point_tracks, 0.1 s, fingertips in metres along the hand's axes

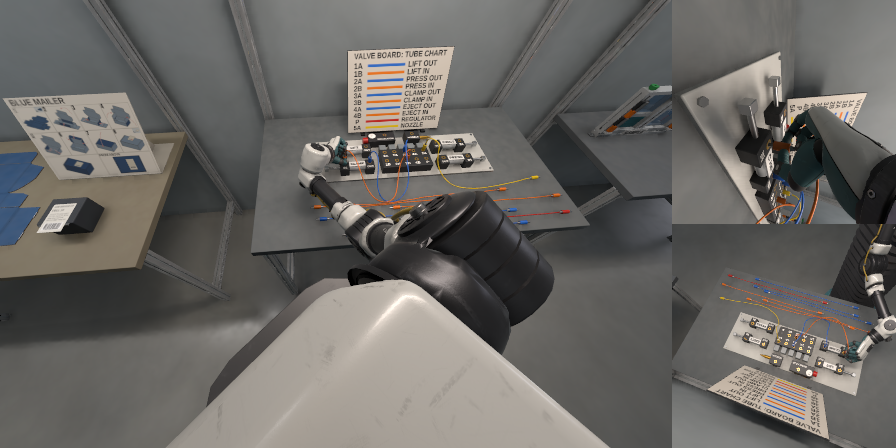R 42 -253 867, 74 14 66, -26 -84 48, 2, tips 17 34 106, 19 58 108, 7 45 63, -10 43 56, -22 42 51. Base. Head -45 60. Camera 695, 0 -50 -87
0: (321.6, 146.3, 0.788)
1: (346.6, 159.7, 0.862)
2: (345.0, 155.7, 0.872)
3 thumb: (0.017, 0.034, 0.106)
4 index: (0.019, 0.058, 0.108)
5 middle: (0.007, 0.045, 0.063)
6 ring: (-0.010, 0.043, 0.056)
7 little: (-0.022, 0.042, 0.051)
base: (0.000, 0.000, 0.000)
head: (-0.784, 1.047)

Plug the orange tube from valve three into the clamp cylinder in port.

0: (322.1, 147.4, 0.791)
1: (346.8, 160.6, 0.865)
2: (345.4, 157.0, 0.875)
3 thumb: (0.021, 0.052, 0.096)
4 index: (0.022, 0.041, 0.097)
6 ring: (-0.011, 0.043, 0.055)
7 little: (-0.021, 0.042, 0.051)
